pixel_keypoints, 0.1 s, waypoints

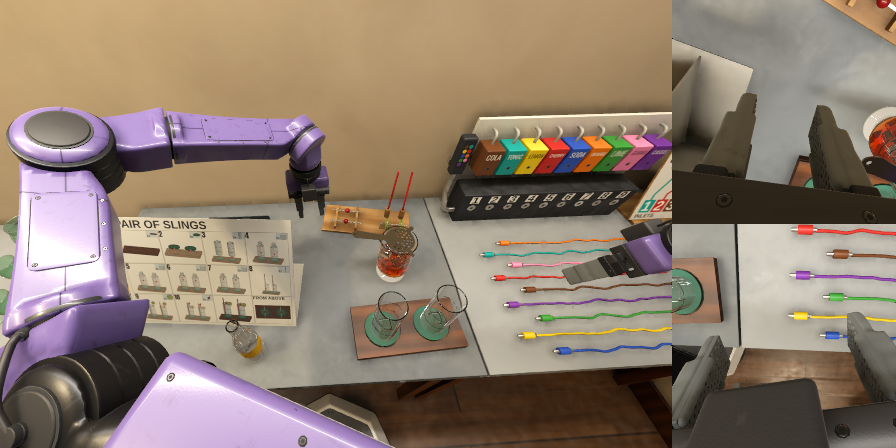R 472 81 473, -7 41 91, 97 -20 16, 94. L -65 -37 684, 1 63 78, 99 -14 10, 42. Base. Head 20 51. Camera 1536, 0 -63 -78

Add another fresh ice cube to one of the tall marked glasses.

R841532500732576500782554499 L442412552460458554438470536 B500500500 E495500
